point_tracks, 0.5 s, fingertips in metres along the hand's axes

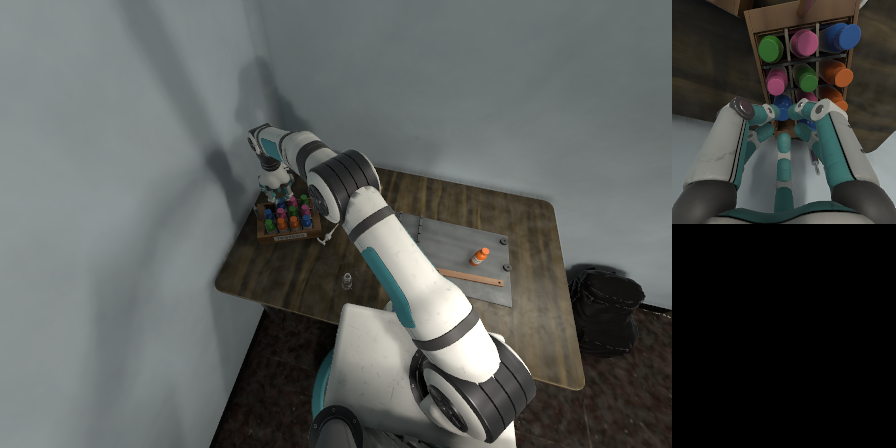R -200 -106 971, 0 52 86, -80 51 -31, 28, tips 0 -22 146, 21 -7 146, 13 17 146, -13 18 146, -21 -7 146. Base. Camera 923, 0 -52 -86
0: (272.2, 170.3, 0.868)
1: (284.5, 190.1, 0.978)
2: (272.9, 196.5, 0.963)
3 thumb: (0.000, -0.022, 0.146)
4 index: (0.021, -0.007, 0.146)
5 middle: (0.013, 0.017, 0.146)
6 ring: (-0.013, 0.018, 0.146)
7 little: (-0.021, -0.007, 0.146)
base: (0.000, 0.000, 0.000)

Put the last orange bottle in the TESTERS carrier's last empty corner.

0: (303.1, 169.1, 0.818)
1: (312.7, 190.2, 0.928)
2: (300.2, 196.6, 0.914)
4 index: (0.021, -0.008, 0.146)
5 middle: (0.013, 0.018, 0.146)
6 ring: (-0.014, 0.018, 0.147)
7 little: (-0.022, -0.007, 0.147)
